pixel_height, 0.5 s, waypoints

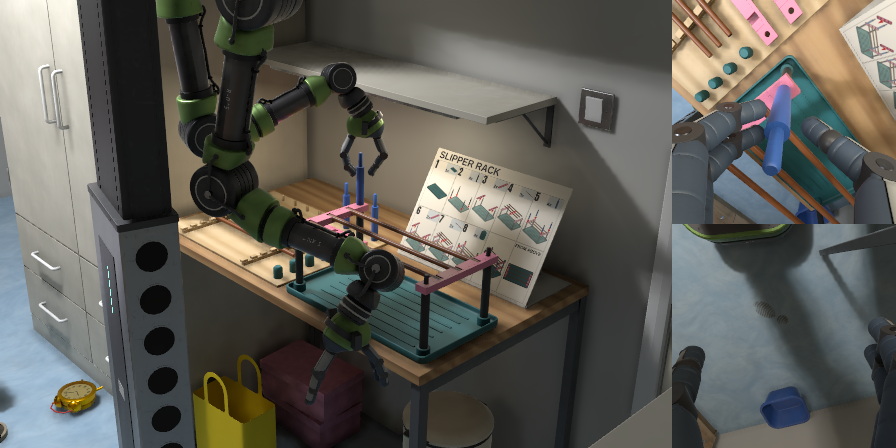R 18 928 1406, 0 100 0, 89 0 45, 126, tips 0 -75 146, 12 74 147, -12 74 147. L 64 737 2075, -5 100 1, 100 5 -6, 28, tips 0 23 145, 12 -22 147, -12 -22 147. Base. Camera 1007, 0 39 92, 100 0 0

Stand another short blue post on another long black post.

R346386079i500500500m500500500 L361141337501500498509t500504500i500496500m500495500 B500500500
